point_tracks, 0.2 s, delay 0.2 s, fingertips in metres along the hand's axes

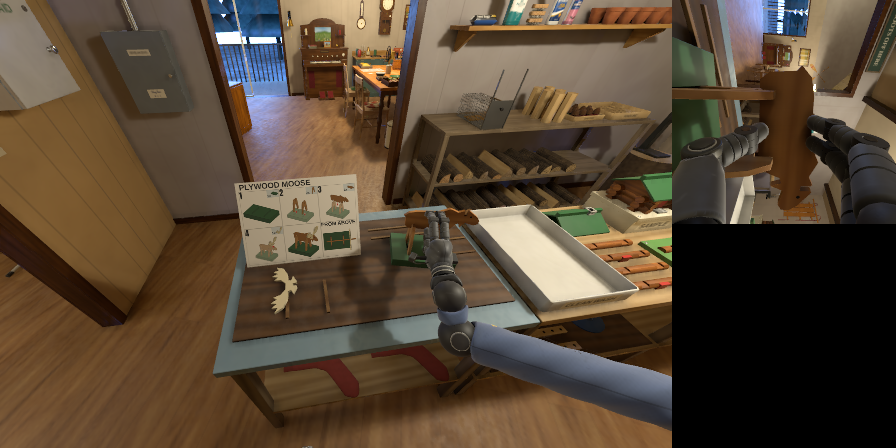R 312 6 794, 11 -67 74, -1 -74 -67, 50, tips 0 -32 176, 15 39 179, -15 41 179. Base. Head 9 41. Camera 700, 0 -76 -65
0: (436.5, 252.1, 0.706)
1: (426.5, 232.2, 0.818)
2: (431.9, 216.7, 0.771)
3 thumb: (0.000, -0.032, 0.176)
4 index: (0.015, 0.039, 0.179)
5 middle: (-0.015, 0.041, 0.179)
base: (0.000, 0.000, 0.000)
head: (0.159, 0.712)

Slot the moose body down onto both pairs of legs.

0: (434.8, 257.7, 0.722)
1: (425.8, 236.3, 0.829)
2: (429.8, 224.4, 0.793)
3 thumb: (0.000, -0.009, 0.168)
4 index: (0.015, 0.014, 0.172)
5 middle: (-0.015, 0.016, 0.172)
head: (0.157, 0.713)
